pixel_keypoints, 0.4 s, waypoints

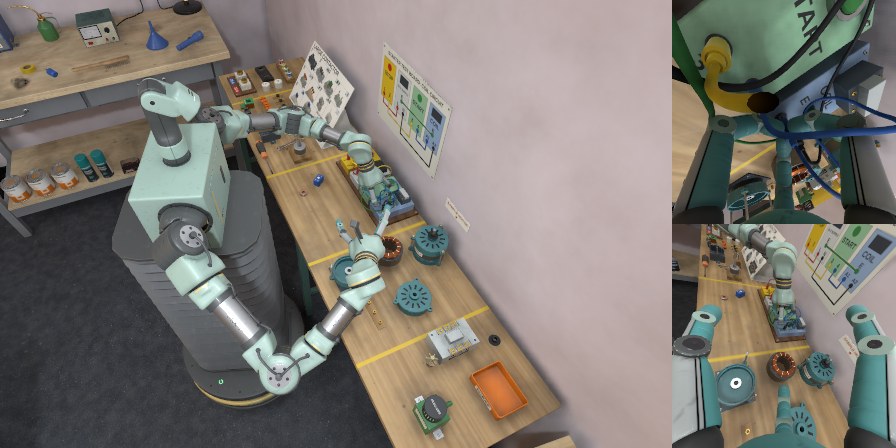R 89 12 1162, 9 -52 85, 99 17 0, 142, tips 0 -82 147, 71 41 147, -71 41 147. L 160 -86 1548, 33 75 57, 88 -47 11, 7, tips 0 13 132, 8 -4 129, -11 -7 132. Base. Camera 1220, 0 -62 -78

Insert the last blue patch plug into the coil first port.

R529542500 L532425500546461501536469500t500507501i510494503m493497500 B500500500
